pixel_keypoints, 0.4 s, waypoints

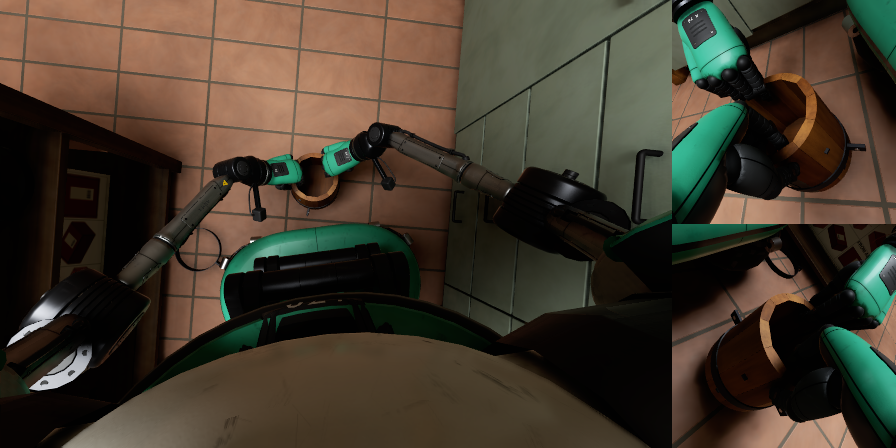R -1 -154 772, -7 -6 100, -94 34 -5, 0, tips 16 38 124, 17 60 126, 7 45 63, -10 42 56, -22 41 51. L -123 -111 760, -5 11 99, -94 34 -8, 0, tips 18 -37 124, 19 -59 126, 7 -45 62, -10 -43 56, -22 -42 51. Base. Head -8 62. Camera 964, 7 1 -100

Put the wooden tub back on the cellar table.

R502409498t502517493i502480492m500500500r499501500l500501500 L451421498451443498460438499t501483493i501521491m500500500r500500500l501501500 B512498500
